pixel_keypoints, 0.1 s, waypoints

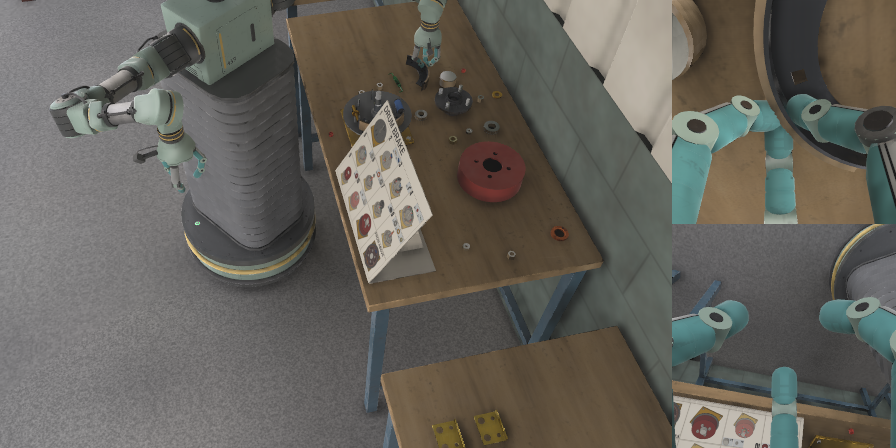R -385 -117 1656, 0 61 79, 4 -79 61, 50, tips 0 -33 147, 29 16 147, -28 17 147. L 308 -558 2271, 0 60 80, -88 38 -29, 2, tips 0 11 145, 5 -6 144, -4 -7 143. Base. Camera 1518, 0 -61 -80

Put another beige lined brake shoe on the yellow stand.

R338380500346447499351414501t500499500i500500500m501500500 L592207491580255489595247494t500467475i467522464m533522464 B500500500
